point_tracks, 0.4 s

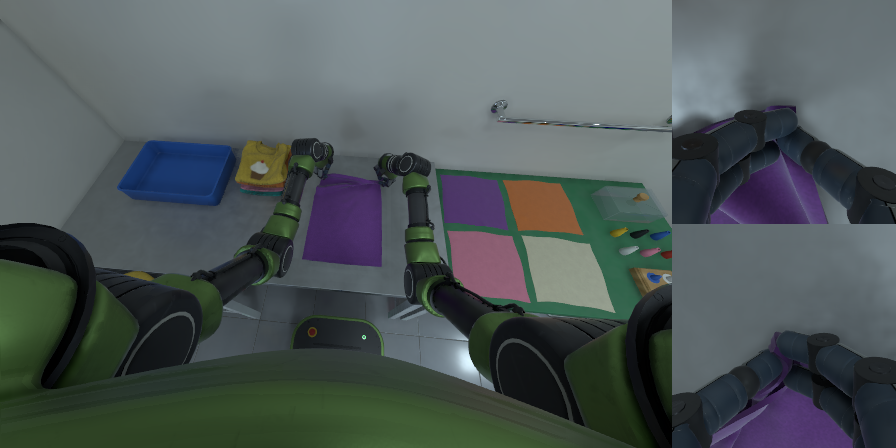R 185 -180 931, -3 20 98, 65 75 -13, 0, tips 0 -9 145, 12 4 146, -12 6 147. L -46 -212 953, 1 32 95, 61 -75 24, 0, tips 0 5 145, 12 -1 145, -12 -9 147. Base. Head 5 62. Camera 784, 0 -47 -88
0: (388.6, 165.0, 0.813)
1: (379.3, 176.5, 0.932)
2: (382.6, 180.1, 0.929)
3: (0.000, -0.009, 0.145)
4: (0.012, 0.004, 0.146)
5: (-0.012, 0.006, 0.147)
10: (322.0, 154.0, 0.839)
11: (325.4, 169.8, 0.955)
12: (322.4, 173.2, 0.951)
13: (0.000, 0.005, 0.145)
14: (0.012, -0.001, 0.145)
15: (-0.012, -0.009, 0.147)
base: (0.000, 0.000, 0.000)
head: (0.089, 1.083)

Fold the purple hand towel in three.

0: (388.4, 163.0, 0.821)
1: (379.4, 175.5, 0.939)
2: (382.6, 179.1, 0.936)
3: (0.000, 0.007, 0.137)
4: (0.012, -0.008, 0.140)
5: (-0.012, -0.007, 0.141)
10: (320.5, 152.3, 0.844)
11: (324.3, 167.0, 0.961)
12: (321.3, 170.5, 0.957)
13: (0.000, -0.011, 0.137)
14: (0.012, 0.008, 0.140)
15: (-0.012, 0.006, 0.140)
